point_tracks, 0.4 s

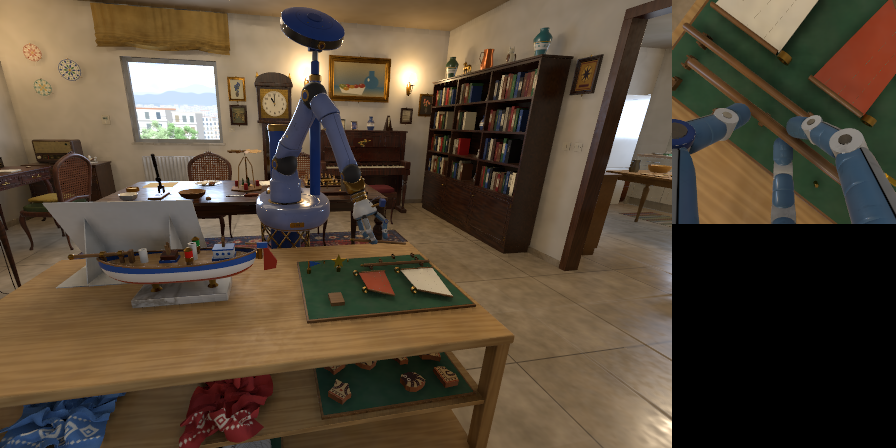R 140 56 1128, 34 94 1, -91 33 -25, 28, tips 0 -41 146, 11 5 147, -11 5 148. Base. Camera 507, 2 -95 -31
0: (362.2, 207.4, 1.127)
1: (379.2, 236.2, 1.134)
2: (367.7, 240.8, 1.122)
3: (0.000, -0.041, 0.146)
4: (0.011, 0.005, 0.147)
5: (-0.011, 0.005, 0.148)
base: (0.000, 0.000, 0.000)

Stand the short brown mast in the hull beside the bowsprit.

0: (340.8, 198.1, 1.089)
1: (353.3, 230.4, 1.091)
2: (344.8, 232.5, 1.083)
3: (0.000, -0.040, 0.146)
4: (0.002, 0.004, 0.143)
5: (-0.001, 0.004, 0.142)
